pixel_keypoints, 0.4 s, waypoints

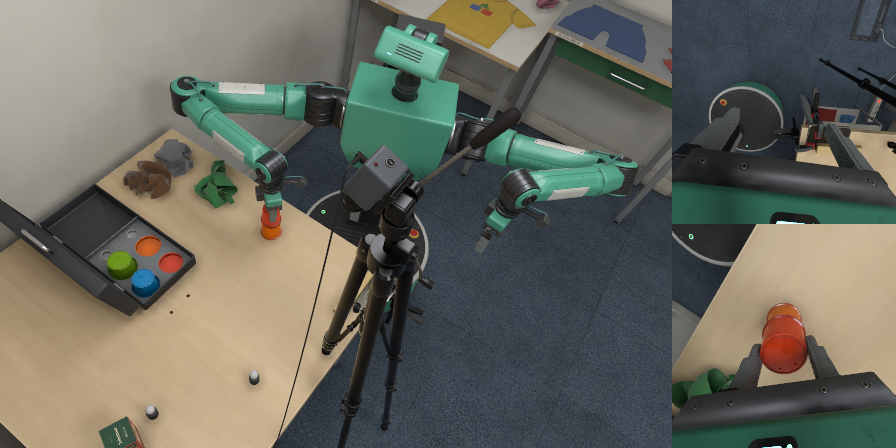R -203 -41 1610, -10 57 82, 26 81 -53, 54. L 426 31 1424, -11 57 81, -64 59 -50, 110. Base. Camera 1418, 11 -58 -81

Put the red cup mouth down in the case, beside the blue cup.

R383465458384488459388514461 L669477500640537500663495500 B500500500
